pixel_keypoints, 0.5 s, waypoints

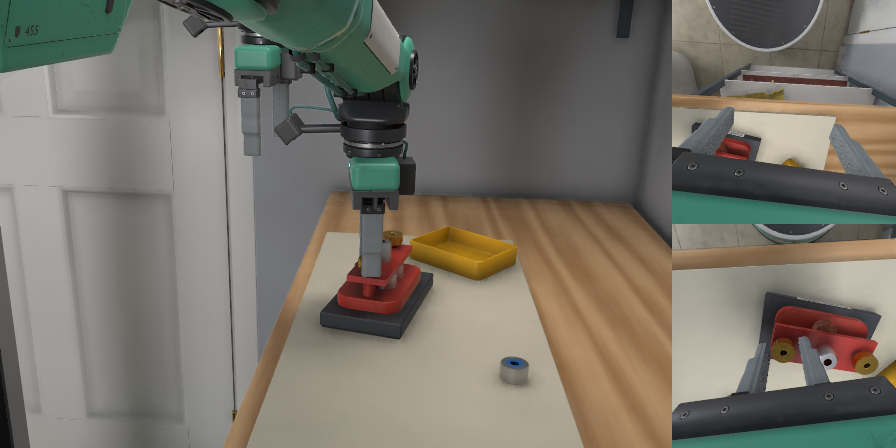R 38 38 829, -1 95 31, -2 -31 95, 34. L -91 -115 987, -1 95 31, 23 -30 93, 110. Camera 382, 1 -95 -31

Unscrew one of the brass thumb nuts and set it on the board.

R536393499513558515552545484 L429231500445355500415384500
